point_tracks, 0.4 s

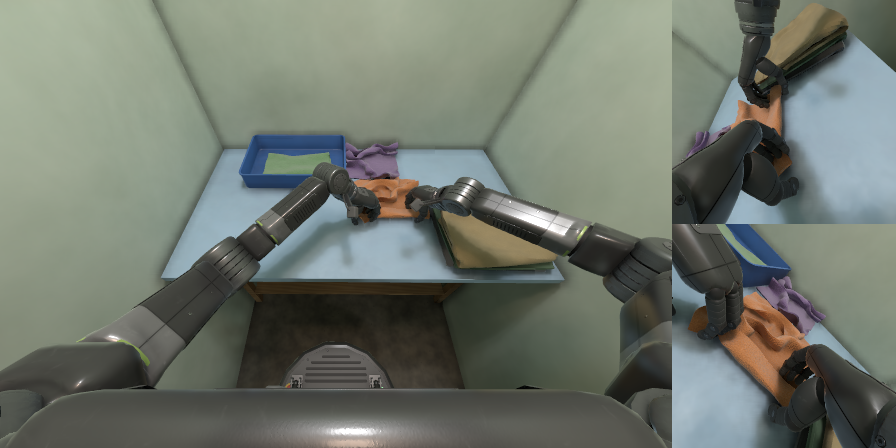R 254 -38 737, -2 55 83, -23 -81 53, 44, tips 15 17 124, 21 76 125, 4 76 125, -13 77 122, -28 79 109. L 90 -14 723, 0 60 80, -94 27 -21, 37, tips 15 -21 124, 21 -72 125, 4 -73 125, -13 -73 122, -27 -76 109. Base. Head 0 52. Camera 593, 0 -59 -80
0: (425.2, 186.4, 0.636)
1: (416.5, 219.3, 0.719)
2: (408.5, 204.0, 0.754)
3: (0.015, 0.017, 0.124)
4: (0.021, 0.076, 0.125)
5: (0.004, 0.076, 0.125)
6: (-0.013, 0.077, 0.122)
7: (-0.028, 0.079, 0.109)
10: (367.1, 192.5, 0.626)
11: (354.6, 221.2, 0.717)
12: (370.8, 216.4, 0.729)
13: (0.015, -0.021, 0.124)
14: (0.021, -0.072, 0.125)
15: (0.004, -0.073, 0.125)
16: (-0.013, -0.073, 0.122)
17: (-0.027, -0.076, 0.109)
base: (0.000, 0.000, 0.000)
head: (0.000, 0.906)

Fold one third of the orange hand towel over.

0: (425.1, 186.4, 0.637)
1: (416.7, 219.6, 0.720)
2: (408.8, 204.3, 0.754)
4: (0.021, 0.077, 0.125)
7: (-0.027, 0.079, 0.109)
10: (366.4, 192.0, 0.630)
11: (354.7, 219.2, 0.724)
12: (369.8, 216.9, 0.729)
13: (0.015, -0.025, 0.124)
14: (0.021, -0.071, 0.125)
16: (-0.013, -0.069, 0.122)
17: (-0.027, -0.071, 0.109)
